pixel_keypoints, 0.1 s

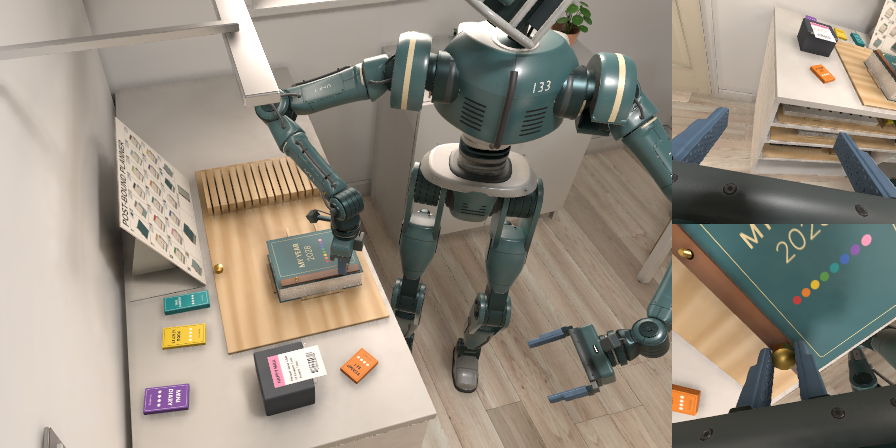R 19 101 1446, -2 69 72, 22 -70 68, 22. L 422 296 1185, -89 36 27, -12 -76 64, 110. Base. Camera 1199, 2 -70 -72

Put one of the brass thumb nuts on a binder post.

R508512503506566508507557498 L765689500 B500500500
